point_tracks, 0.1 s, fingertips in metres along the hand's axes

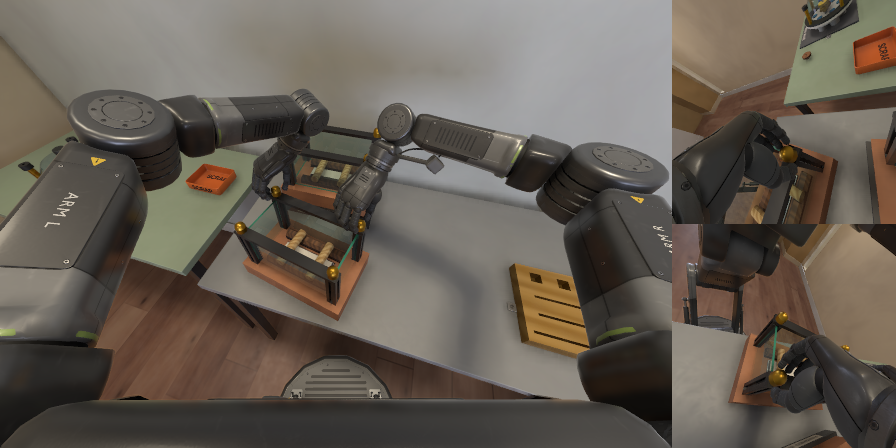R 58 -5 557, 0 62 79, -72 55 -43, 31, tips 15 24 124, 21 70 125, 4 70 125, -13 70 122, -28 72 109. L -164 -97 631, 0 62 79, 95 -25 19, 31, tips 15 -24 124, 21 -70 125, 4 -70 125, -13 -71 122, -28 -72 109. Base. Head 0 51. Camera 653, 0 -62 -79
0: (364.0, 183.0, 0.463)
1: (366.1, 215.2, 0.568)
2: (351.8, 226.7, 0.546)
3 thumb: (0.015, 0.024, 0.124)
4 index: (0.021, 0.070, 0.125)
5 middle: (0.004, 0.070, 0.125)
6 ring: (-0.013, 0.070, 0.122)
7 little: (-0.028, 0.072, 0.109)
10: (263.6, 148.9, 0.537)
11: (283.7, 185.3, 0.636)
12: (264.9, 189.4, 0.626)
13 thumb: (0.015, -0.024, 0.124)
14 index: (0.021, -0.070, 0.125)
15 middle: (0.004, -0.070, 0.125)
16 ring: (-0.013, -0.071, 0.122)
17 little: (-0.028, -0.072, 0.109)
base: (0.000, 0.000, 0.000)
head: (-0.001, 0.898)

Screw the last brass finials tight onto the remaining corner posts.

0: (363.5, 183.8, 0.464)
1: (365.2, 216.1, 0.569)
2: (352.1, 226.7, 0.549)
3 thumb: (0.015, 0.027, 0.124)
4 index: (0.021, 0.066, 0.125)
5 middle: (0.004, 0.066, 0.125)
6 ring: (-0.013, 0.066, 0.122)
7 little: (-0.028, 0.067, 0.109)
10: (263.7, 149.2, 0.536)
11: (283.0, 185.7, 0.635)
12: (265.8, 189.4, 0.626)
13 thumb: (0.015, -0.027, 0.124)
14 index: (0.021, -0.067, 0.125)
15 middle: (0.004, -0.067, 0.125)
16 ring: (-0.013, -0.066, 0.122)
17 little: (-0.028, -0.069, 0.109)
head: (0.000, 0.897)
